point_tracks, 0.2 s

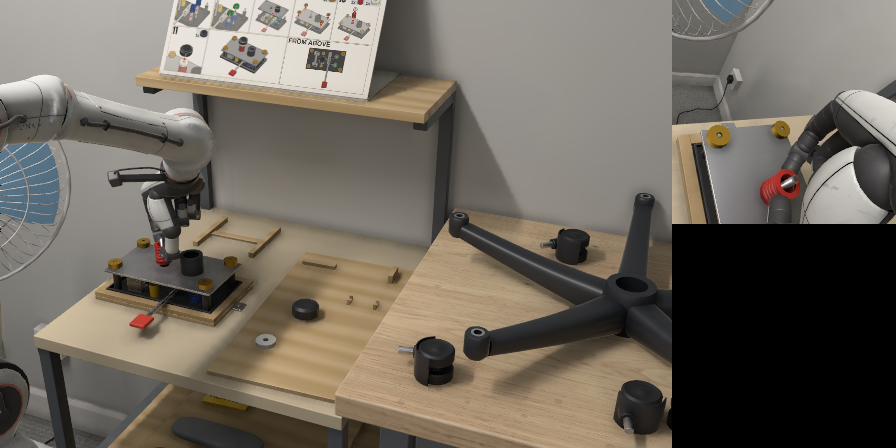R -314 54 1498, -1 91 41, -39 -38 84, 11, tips 24 43 154, 25 87 156, 9 64 89, -14 61 79, -31 59 72. Base. Camera 785, 1 -90 -44
0: (159.3, 191.9, 1.449)
1: (166.4, 255.9, 1.485)
2: (162.7, 249.0, 1.511)
3: (0.024, 0.043, 0.154)
4: (0.025, 0.087, 0.156)
5: (0.009, 0.064, 0.089)
6: (-0.014, 0.061, 0.079)
7: (-0.031, 0.059, 0.072)
base: (0.000, 0.000, 0.000)

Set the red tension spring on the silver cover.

0: (158.7, 192.9, 1.446)
1: (165.7, 255.1, 1.490)
2: (163.3, 250.4, 1.506)
3: (0.024, 0.049, 0.152)
4: (0.026, 0.081, 0.153)
6: (-0.015, 0.061, 0.079)
